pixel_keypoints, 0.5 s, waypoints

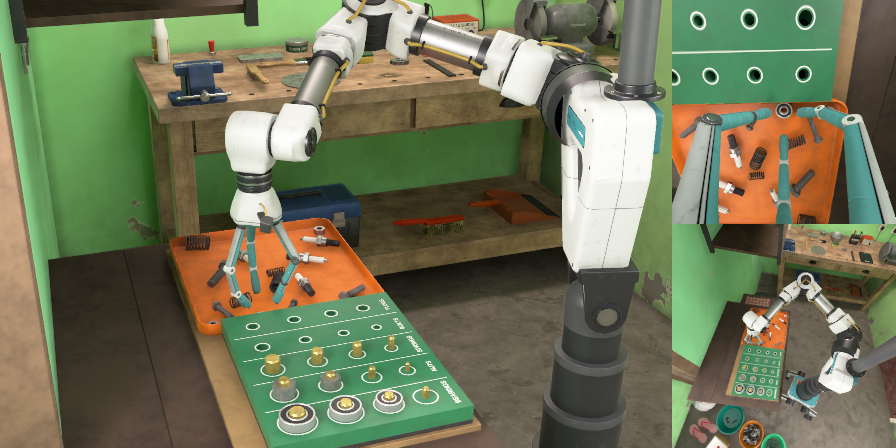R -132 124 1571, 1 91 41, -97 -9 21, 45, tips 0 -29 200, 25 14 199, -25 14 199. Base. Camera 825, -1 -91 -41

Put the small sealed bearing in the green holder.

R421539511443634510405627512t500500500i500501500m500500500 B500500500
